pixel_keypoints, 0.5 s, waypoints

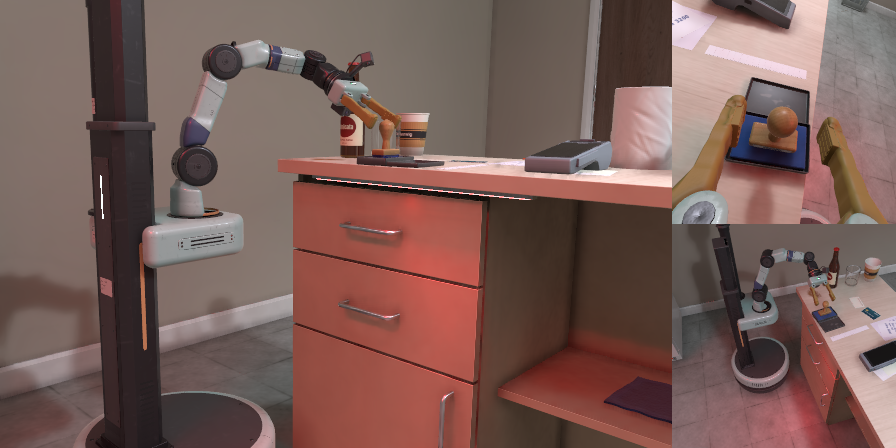R 94 -214 1260, 66 61 -44, -63 11 -77, 72. Camera 859, 1 -99 -16

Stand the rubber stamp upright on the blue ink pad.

R487248516537292516511288517
